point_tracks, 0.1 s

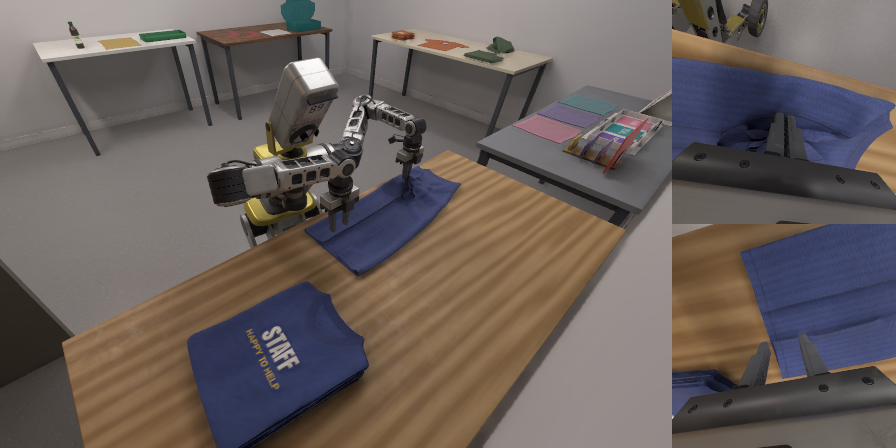R 9 0 975, -2 76 65, 76 -41 50, 40. L 284 -195 1294, -3 76 65, 75 -41 51, 3. Base. Camera 1540, 2 -76 -65
0: (339.2, 190.7, 0.896)
1: (330.4, 227.1, 0.959)
2: (345.3, 219.0, 0.990)
10: (410.1, 148.1, 1.216)
11: (406.6, 174.1, 1.300)
12: (403.0, 176.0, 1.288)
base: (0.000, 0.000, 0.000)

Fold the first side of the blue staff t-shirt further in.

0: (339.2, 190.7, 0.896)
1: (330.4, 227.0, 0.959)
2: (345.3, 218.9, 0.990)
10: (411.3, 144.6, 1.206)
11: (407.6, 171.2, 1.289)
12: (404.2, 172.9, 1.278)
